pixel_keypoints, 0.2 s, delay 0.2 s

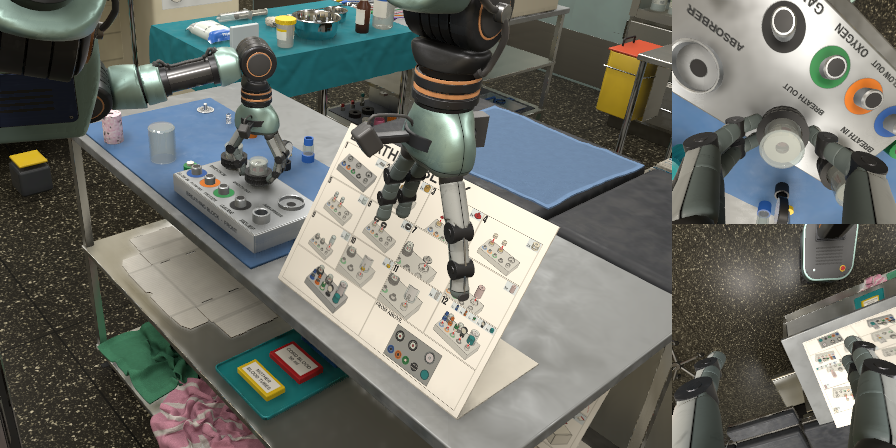R 88 17 712, -6 86 51, -34 -50 80, 126, tips 0 -75 146, 12 74 147, -12 74 147. L -160 -107 1460, -4 86 50, -96 -18 23, 47, tips 0 32 145, 12 -31 147, -12 -32 146. Base. Camera 736, 6 -86 -51

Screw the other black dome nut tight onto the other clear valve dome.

R603358500 L421338501415413507429427493t500477493i500517495m500518495 B500500500
